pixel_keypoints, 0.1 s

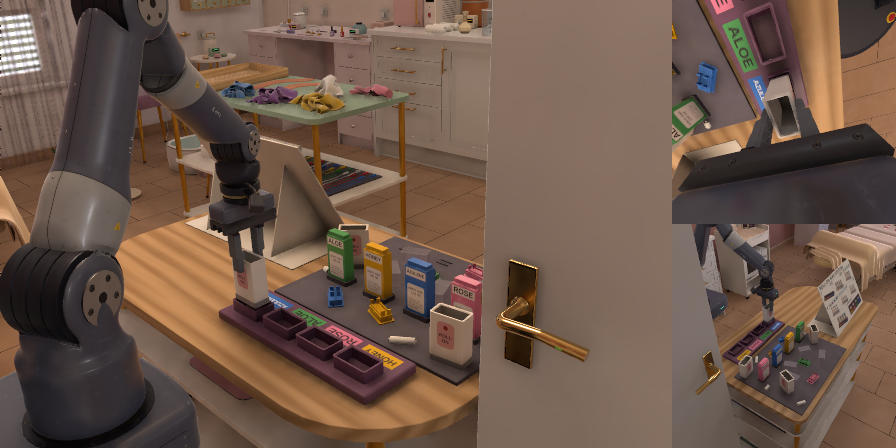R -158 67 1237, 5 93 38, -73 29 -61, 33. Base. Camera 647, -5 -92 -38

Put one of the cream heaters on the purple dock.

R406470504418560495408565512 B500500500
